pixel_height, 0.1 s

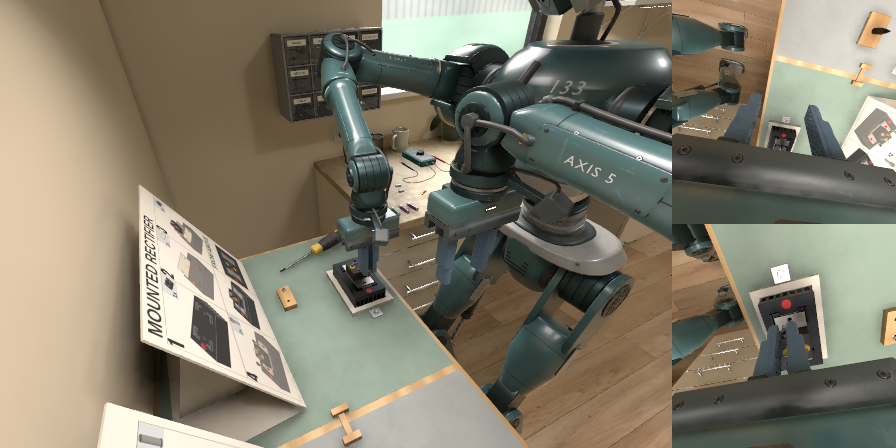R 46 442 525, 0 100 1, -92 1 -38, 8. L 160 305 354, -1 100 -1, -92 -1 -40, 51. Base. Camera 528, -3 54 84, 100 5 0

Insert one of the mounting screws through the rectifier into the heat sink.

R366267083500500500498 L461266223 B500500500
